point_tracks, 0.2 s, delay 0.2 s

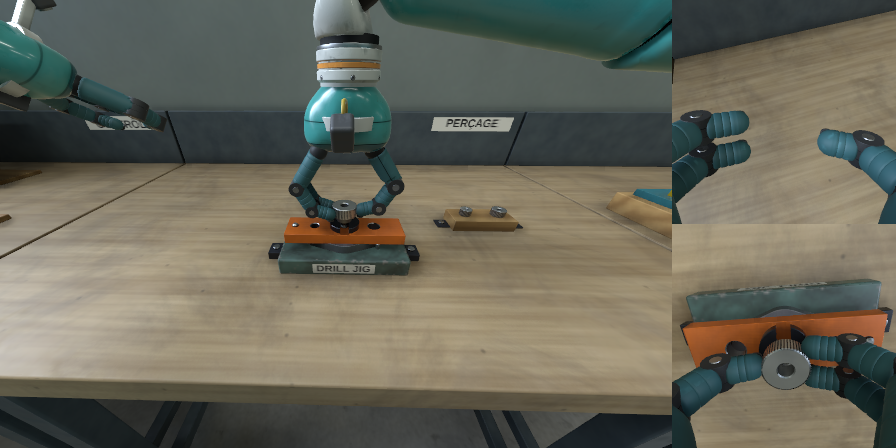R 12 -10 296, 0 84 54, -100 -2 4, 24, tips 0 -22 129, 12 20 130, -12 20 131. L -283 -147 326, 21 7 97, 94 25 -22, 45, tips 0 32 129, 12 -31 130, -12 -30 130. Base. Head 0 32. Camera 1064, 0 -85 -53
0: (346.6, 115.0, 0.231)
1: (361.0, 215.6, 0.295)
2: (327.4, 214.9, 0.296)
3: (0.000, -0.022, 0.129)
4: (0.012, 0.020, 0.130)
5: (-0.012, 0.020, 0.131)
10: (3.5, 55.8, 0.209)
11: (157.1, 125.5, 0.318)
12: (123.6, 118.8, 0.333)
13: (0.000, 0.032, 0.129)
14: (0.012, -0.031, 0.130)
15: (-0.012, -0.030, 0.130)
base: (0.000, 0.000, 0.000)
head: (0.001, 0.558)

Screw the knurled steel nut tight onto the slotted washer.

0: (346.9, 114.9, 0.231)
1: (365.2, 215.6, 0.295)
2: (323.8, 214.7, 0.297)
3: (0.000, -0.026, 0.130)
4: (0.012, 0.026, 0.130)
5: (-0.012, 0.026, 0.131)
10: (4.4, 56.3, 0.209)
11: (157.7, 125.7, 0.319)
12: (123.9, 119.0, 0.333)
head: (-0.001, 0.557)
